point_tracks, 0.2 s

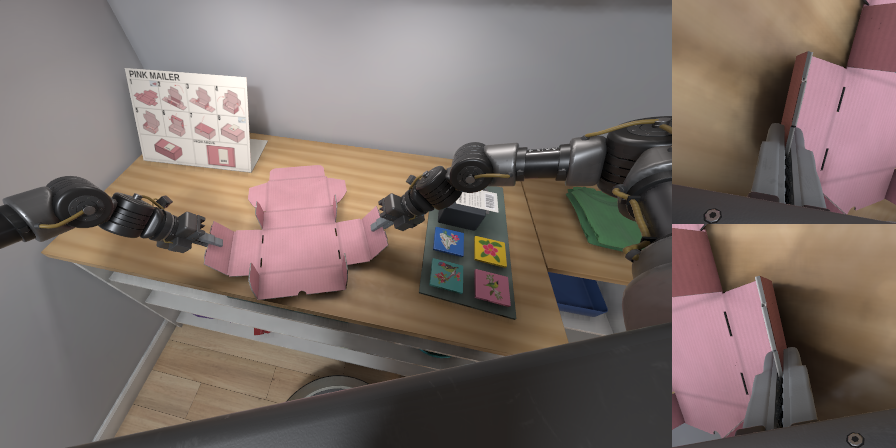R 112 9 728, -55 42 72, 84 26 48, 2. L -316 51 697, 50 33 80, 84 -41 -36, 2. Head -10 53. Camera 647, 0 -60 -80
0: (408.0, 205.9, 0.641)
1: (372.4, 225.2, 0.722)
2: (378.6, 227.3, 0.733)
10: (170.0, 228.1, 0.601)
11: (218.4, 240.6, 0.693)
12: (212.7, 243.8, 0.701)
head: (-0.174, 0.924)

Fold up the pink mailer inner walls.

0: (389.4, 190.1, 0.612)
1: (365.1, 218.5, 0.702)
2: (372.0, 219.1, 0.709)
10: (189.8, 210.7, 0.575)
11: (228.0, 233.9, 0.673)
12: (221.1, 236.1, 0.676)
